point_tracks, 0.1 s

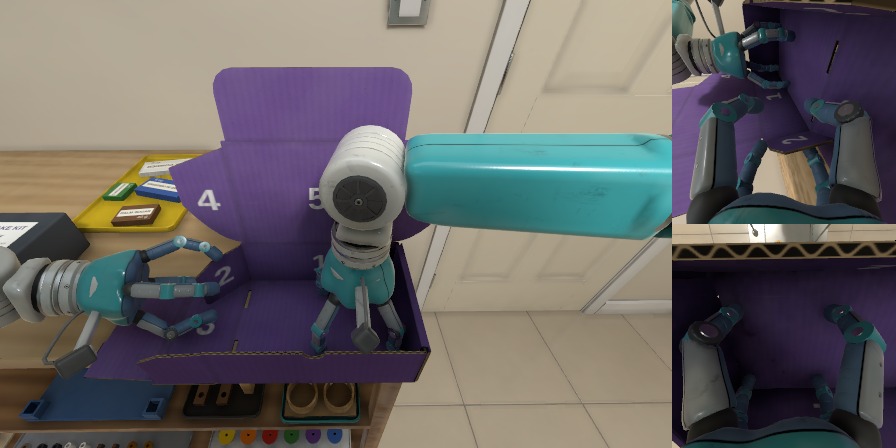R 25 123 373, 0 76 64, -70 -46 54, 108, tips 0 -61 123, 60 0 123, 0 60 123, -61 0 123. L -162 79 357, 93 6 36, -2 99 -12, 61, tips 0 37 123, 36 0 123, 0 -37 123, -39 0 123. Base. Head 0 40. Camera 349, 0 -76 -64
0: (358.8, 252.7, 0.296)
1: (392.5, 348.4, 0.338)
2: (321.6, 287.1, 0.408)
3: (0.000, -0.061, 0.123)
4: (0.060, 0.000, 0.123)
5: (0.000, 0.060, 0.123)
6: (-0.061, 0.000, 0.123)
10: (93.3, 285.9, 0.315)
11: (206.8, 316.8, 0.352)
12: (211.6, 252.8, 0.362)
13: (0.000, 0.037, 0.123)
14: (0.036, 0.000, 0.123)
15: (0.000, -0.037, 0.123)
16: (-0.039, 0.000, 0.123)
base: (0.000, 0.000, 0.000)
head: (0.001, 0.701)

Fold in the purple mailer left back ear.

0: (357.7, 257.5, 0.302)
1: (394.0, 352.6, 0.341)
2: (321.8, 290.6, 0.414)
4: (0.063, 0.000, 0.123)
5: (0.000, 0.064, 0.123)
10: (105.3, 297.3, 0.302)
11: (221.7, 327.6, 0.340)
12: (226.2, 261.7, 0.349)
14: (0.037, 0.000, 0.123)
16: (-0.037, 0.000, 0.123)
